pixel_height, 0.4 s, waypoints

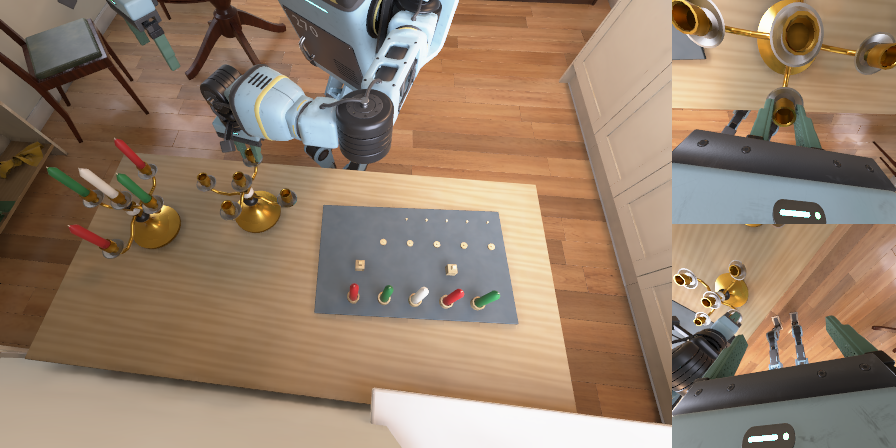R -391 434 612, 0 100 0, -72 0 69, 110. L -239 658 508, -1 100 -2, -95 -1 30, 28. Base. Camera 837, -2 91 42, 100 3 0

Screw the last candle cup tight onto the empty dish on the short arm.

R156049404 L250154179499601497490 B500500500
